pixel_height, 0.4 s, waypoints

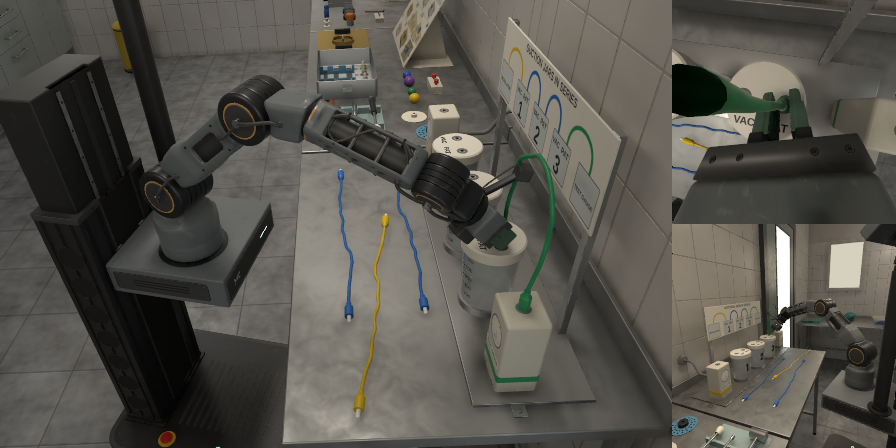R 258 597 732, 64 74 21, 33 -1 -94, 16. Base. Camera 795, -3 61 79, 100 5 0

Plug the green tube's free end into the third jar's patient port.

R497246172499484505484 B500500500
